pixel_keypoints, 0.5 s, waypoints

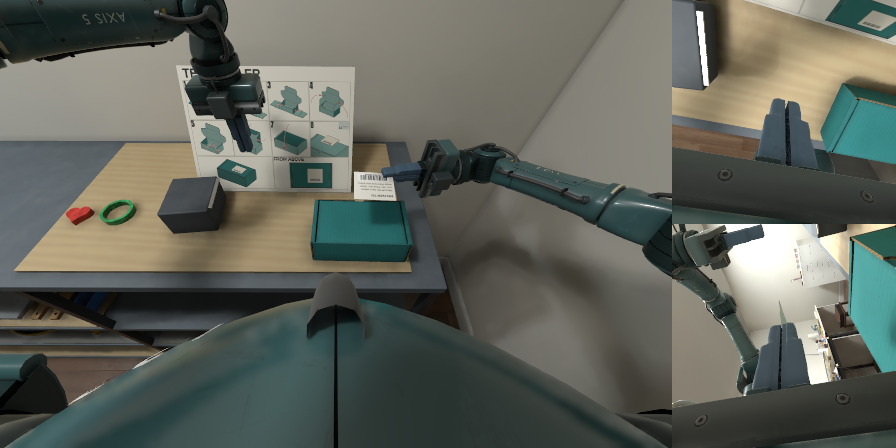R 102 -98 497, -99 12 -11, -1 61 79, 0. L -179 -157 497, 3 62 79, 100 -2 -2, 1. Base. Head 0 52. Camera 510, 0 -62 -79

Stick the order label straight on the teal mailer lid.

R599457585547461590546470587 L450366508484442494459447511 B500500500
